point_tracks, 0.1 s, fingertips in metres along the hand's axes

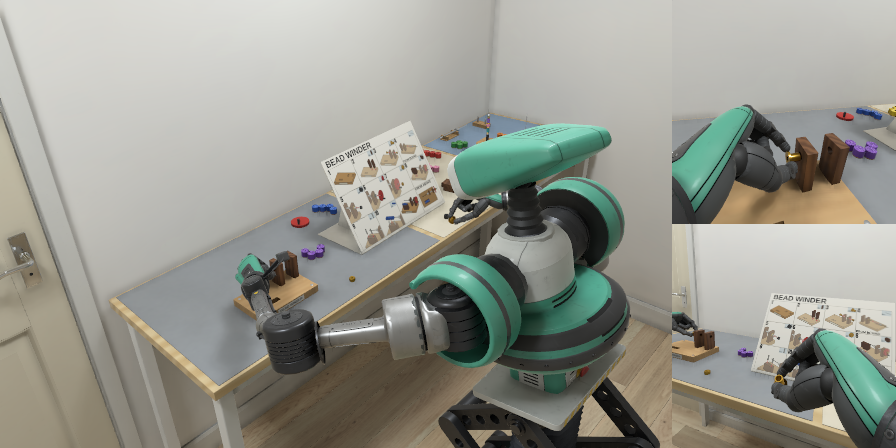R 335 -19 1677, -71 67 21, -61 -74 28, 0, tips 15 36 124, 16 59 126, 7 44 68, -10 41 61, -22 40 55. L -182 124 1602, 34 19 92, 70 60 -38, 6, tips 15 -31 124, 15 -61 126, 6 -43 69, -10 -42 61, -21 -40 55. Base. Camera 1773, -6 -87 -50
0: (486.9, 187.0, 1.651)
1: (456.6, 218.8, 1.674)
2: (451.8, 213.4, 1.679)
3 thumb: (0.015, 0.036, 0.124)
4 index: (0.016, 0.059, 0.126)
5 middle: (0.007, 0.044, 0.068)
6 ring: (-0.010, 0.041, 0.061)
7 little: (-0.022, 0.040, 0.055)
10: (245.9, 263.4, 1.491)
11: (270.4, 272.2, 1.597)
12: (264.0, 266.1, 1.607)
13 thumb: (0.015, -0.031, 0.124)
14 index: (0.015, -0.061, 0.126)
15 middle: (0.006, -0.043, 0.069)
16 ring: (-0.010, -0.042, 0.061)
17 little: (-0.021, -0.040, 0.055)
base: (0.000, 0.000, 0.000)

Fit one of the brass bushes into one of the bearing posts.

0: (487.0, 187.0, 1.651)
1: (456.7, 218.8, 1.674)
2: (451.8, 213.4, 1.679)
3 thumb: (0.016, 0.042, 0.123)
4 index: (0.016, 0.053, 0.125)
5 middle: (0.006, 0.044, 0.068)
6 ring: (-0.010, 0.040, 0.061)
7 little: (-0.021, 0.040, 0.054)
10: (246.5, 262.8, 1.492)
11: (270.2, 270.9, 1.599)
12: (265.3, 266.2, 1.607)
13 thumb: (0.015, -0.036, 0.123)
14 index: (0.016, -0.057, 0.124)
16 ring: (-0.010, -0.041, 0.061)
17 little: (-0.021, -0.040, 0.056)
